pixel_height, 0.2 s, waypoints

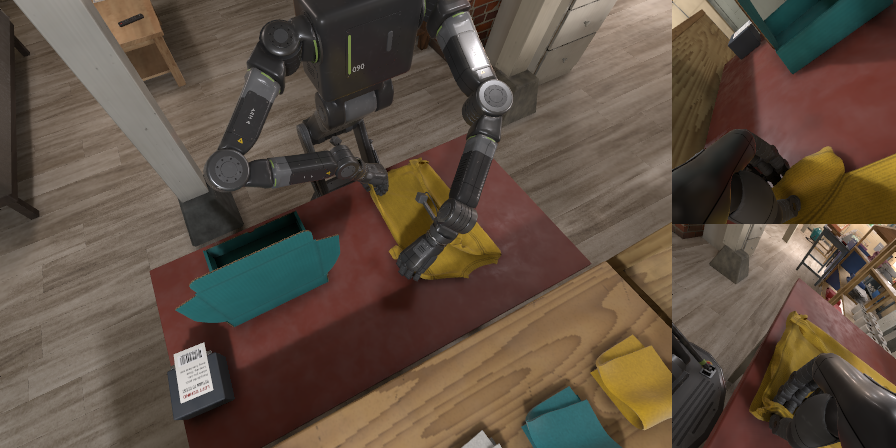R 72 915 636, -2 100 0, 93 2 38, 6, tips 15 36 125, 21 57 126, 4 57 126, -12 56 122, -28 59 110. L 166 916 364, 2 100 1, 83 -2 56, 13, tips 15 -31 125, 21 -60 125, 4 -57 125, -12 -56 122, -28 -58 109. Base. Camera 932, -4 88 48, 100 5 0

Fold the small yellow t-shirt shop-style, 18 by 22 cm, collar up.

R370186016500500500494t500506500i500494500m500494500r500495500l500494500 L408264016500500500491t500494500i500504500m500505500r500505500l500505500 B500500500
